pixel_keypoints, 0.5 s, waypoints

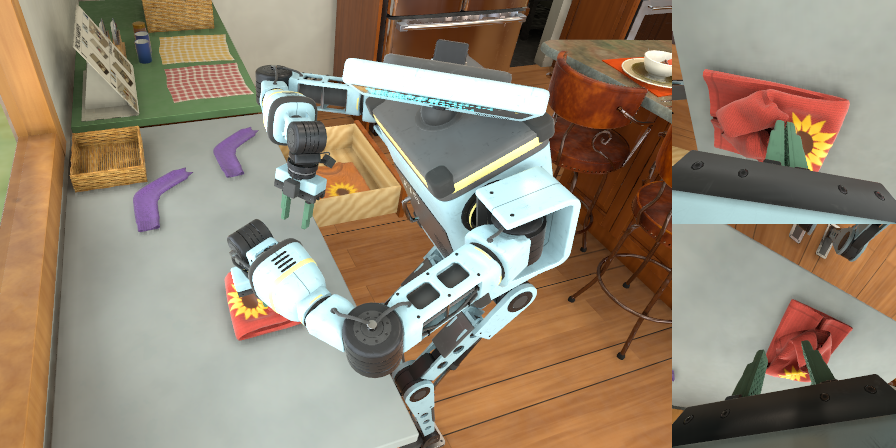R -96 -13 1205, -16 84 52, 84 39 -37, 48. L -152 169 1133, 5 64 77, -95 28 -17, 2. Base. Camera 1741, 5 -75 -65

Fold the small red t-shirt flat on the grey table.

R467422504449480504472498504 L417568517421617513434611515 B500500500
